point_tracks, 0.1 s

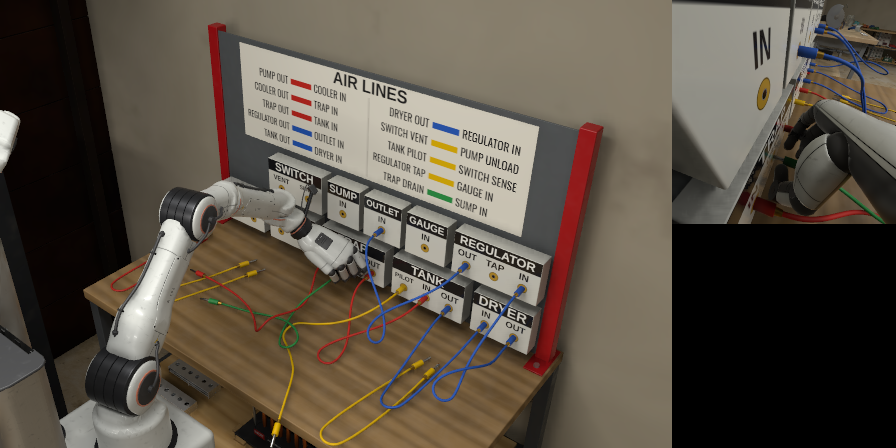R 37 127 2045, 29 55 78, 78 34 -53, 15, tips 24 42 155, 24 94 157, 9 62 101, -14 57 90, -31 55 82. Base. Camera 1251, 0 -85 -53
0: (335.8, 245.8, 1.951)
1: (343.3, 266.1, 2.054)
2: (353.1, 270.7, 2.036)
3: (0.024, 0.042, 0.155)
4: (0.024, 0.094, 0.157)
5: (0.009, 0.062, 0.101)
6: (-0.014, 0.057, 0.090)
7: (-0.031, 0.055, 0.082)
base: (0.000, 0.000, 0.000)

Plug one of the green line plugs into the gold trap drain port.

0: (332.2, 248.0, 1.943)
1: (341.1, 268.3, 2.045)
2: (350.0, 272.7, 2.028)
4: (0.024, 0.090, 0.156)
5: (0.009, 0.062, 0.105)
6: (-0.014, 0.057, 0.093)
7: (-0.030, 0.056, 0.084)
